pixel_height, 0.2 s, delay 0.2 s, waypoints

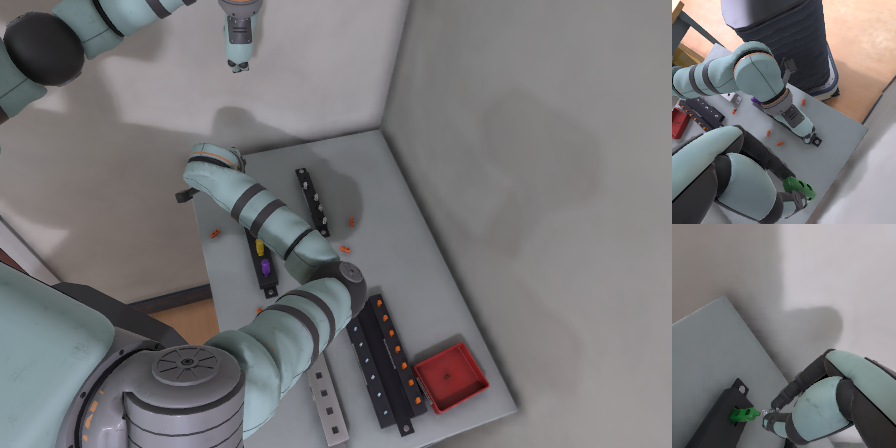R -126 789 585, 29 95 7, -15 -3 99, 0, tips 13 31 104, 13 48 106, 6 36 61. L -120 546 664, -9 82 57, -12 -58 81, 4, tips 13 -28 104, 13 -52 106, 6 -38 53. Base. Camera 865, 7 85 53, 100 -9 0

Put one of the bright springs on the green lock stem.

R242182068502500501500t500502499i500498500m500500501 L238057319500500500496t501492498i501510497m500500500 B500500500
